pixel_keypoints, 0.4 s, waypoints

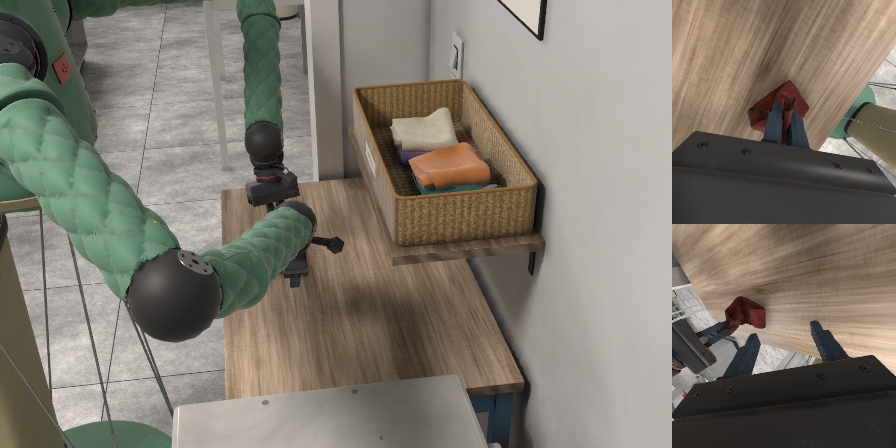R -90 85 1722, -5 41 91, 12 91 -40, 71. L -130 13 1909, 14 94 31, -91 24 -33, 8. Base. Camera 1871, -3 -85 -52

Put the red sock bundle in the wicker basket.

R456526500 L435440495435515499444514496 B500500500
